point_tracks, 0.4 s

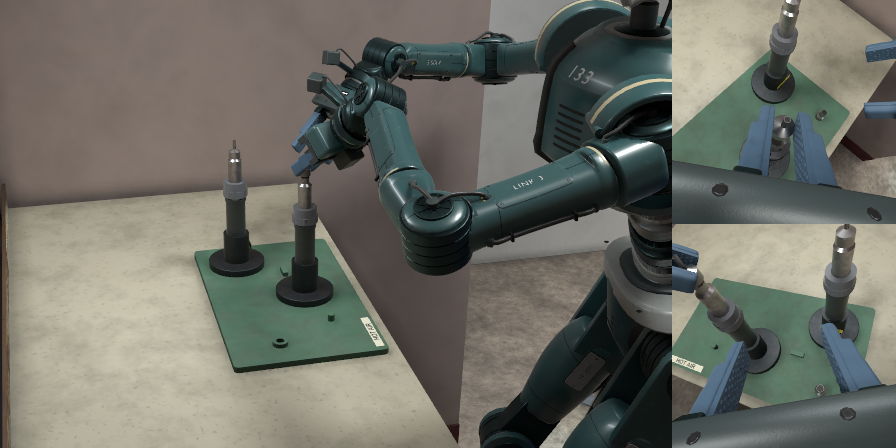R -37 -125 1881, -58 78 -24, -69 -31 65, 62. L -48 -92 1762, -53 40 75, 70 -28 65, 18. Base. Camera 895, 2 -91 -42
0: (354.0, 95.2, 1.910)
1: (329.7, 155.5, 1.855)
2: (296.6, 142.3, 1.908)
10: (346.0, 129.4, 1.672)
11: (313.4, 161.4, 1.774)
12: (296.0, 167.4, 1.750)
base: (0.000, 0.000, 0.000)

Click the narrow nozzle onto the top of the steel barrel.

0: (354.0, 95.2, 1.910)
1: (329.7, 155.5, 1.855)
2: (296.5, 142.3, 1.908)
10: (346.3, 136.8, 1.677)
11: (309.7, 169.7, 1.773)
12: (300.6, 172.9, 1.760)
